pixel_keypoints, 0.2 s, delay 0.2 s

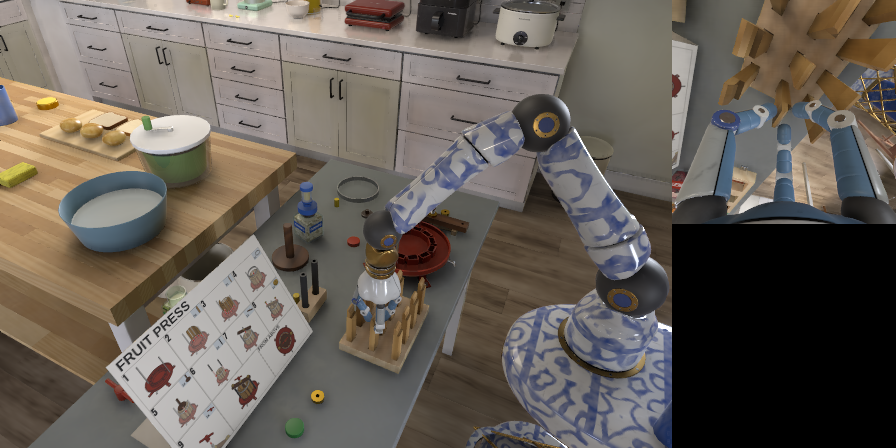R 90 210 1045, 1 79 61, 88 28 -38, 22, tips 0 -18 147, 17 10 146, -16 10 146. Base. Camera 1703, -1 -79 -61

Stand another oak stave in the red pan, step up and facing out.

R542582500534638497545644502t500508500i494496500m506496500 B500500500
